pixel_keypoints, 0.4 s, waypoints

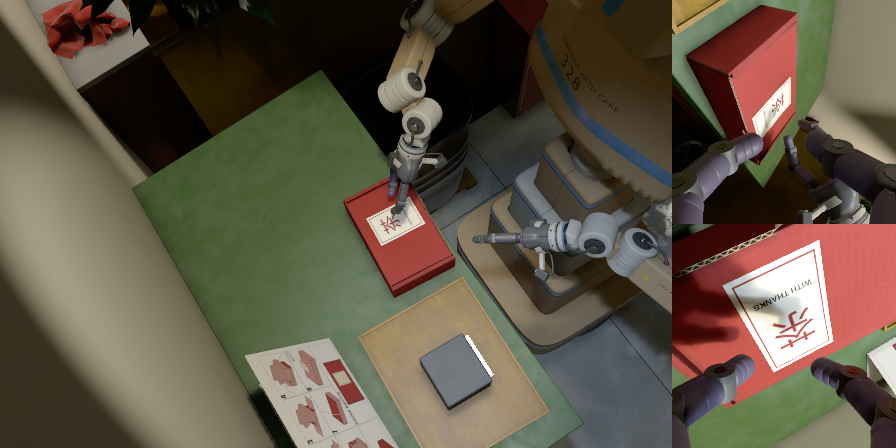R 129 -53 1676, -20 69 70, 8 72 -69, 38, tips 0 -28 145, 0 26 147. L 313 33 1563, -81 5 58, -59 -4 -81, 28, tips 0 22 146, 0 -22 147. Base. Camera 2549, -14 -33 -93

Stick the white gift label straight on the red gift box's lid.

R550385492530430492531459488t500500501i500502500 L701518500641521498652522501t500500500i500499500 B500500500
